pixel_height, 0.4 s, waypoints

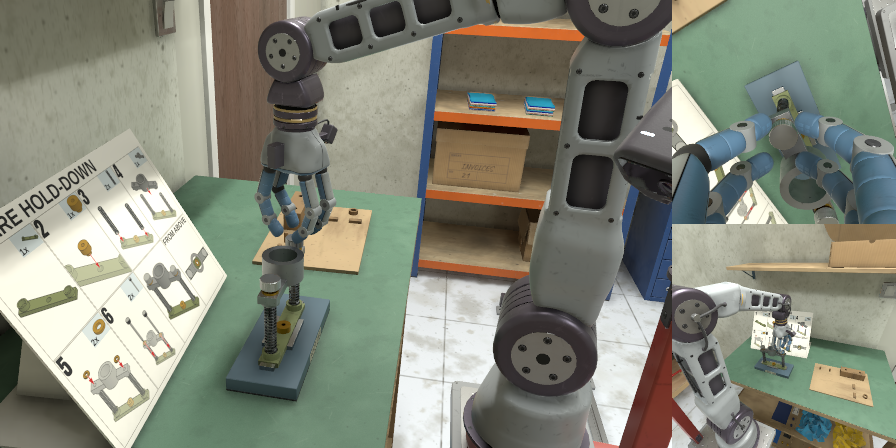R -47 363 778, 0 100 0, 83 0 -55, 17, tips 18 -17 147, 18 17 147, -18 17 147, -18 -17 147. Base. Camera 533, 1 42 91, 100 -3 0

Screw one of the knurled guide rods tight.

R293234155500498500493t500505500i500496500m500496500r500504500 B500500500
